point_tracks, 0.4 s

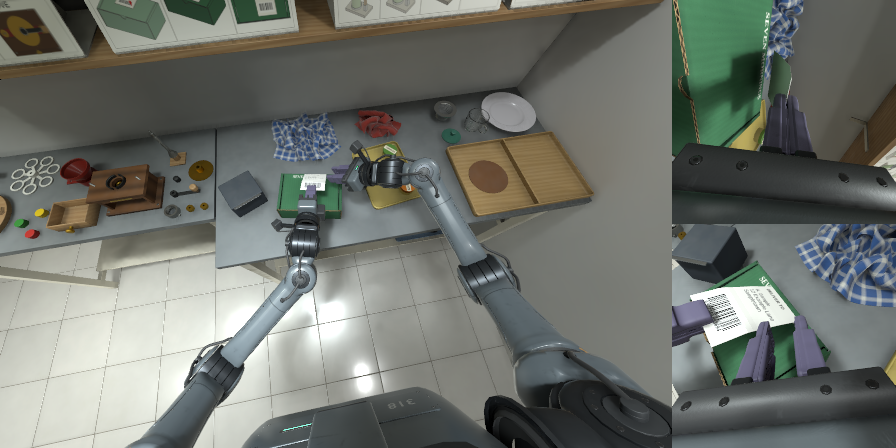R -6 -161 728, -73 -14 67, 45 -83 33, 24. L -76 -105 697, 1 -75 66, 1 -66 -75, 0. Base. Camera 756, 0 -36 -93
0: (363.2, 173.1, 0.648)
1: (329.9, 178.8, 0.721)
2: (336.1, 168.5, 0.735)
10: (307.0, 217.6, 0.618)
11: (310.3, 186.7, 0.689)
12: (310.8, 191.7, 0.704)
base: (0.000, 0.000, 0.000)

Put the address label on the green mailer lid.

0: (352.7, 174.0, 0.656)
1: (320.8, 179.4, 0.729)
2: (327.0, 169.0, 0.743)
10: (307.7, 225.8, 0.649)
11: (311.1, 195.4, 0.720)
12: (311.5, 200.2, 0.736)
